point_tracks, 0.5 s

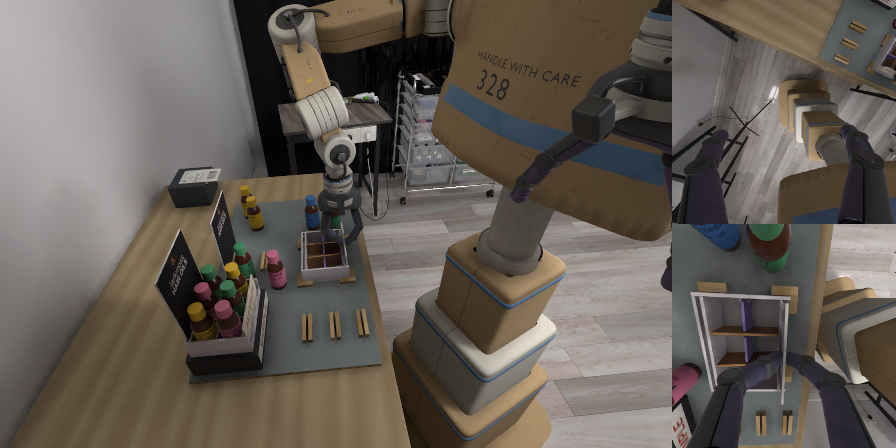R 18 37 776, 9 78 62, 99 -12 1, 0, tips 0 -7 145, 0 7 146. L 243 3 321, 5 78 63, -47 -54 70, 126, tips 0 75 146, 0 -74 147. Base. Camera 591, -4 -78 -63
0: (338.5, 196.5, 0.702)
1: (338.5, 239.6, 0.776)
2: (347.0, 238.5, 0.776)
3: (0.000, -0.007, 0.145)
4: (0.000, 0.007, 0.146)
10: (656.1, 101.3, 0.246)
11: (521.1, 190.8, 0.372)
12: (676.2, 275.5, 0.270)
13: (0.000, 0.075, 0.146)
14: (0.000, -0.074, 0.147)
base: (0.000, 0.000, 0.000)

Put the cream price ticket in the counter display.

0: (338.5, 199.3, 0.707)
1: (338.4, 241.8, 0.781)
2: (346.9, 240.7, 0.781)
3: (0.000, 0.004, 0.140)
4: (0.000, -0.011, 0.137)
10: (655.8, 101.3, 0.246)
11: (520.9, 190.7, 0.372)
12: (676.0, 275.4, 0.270)
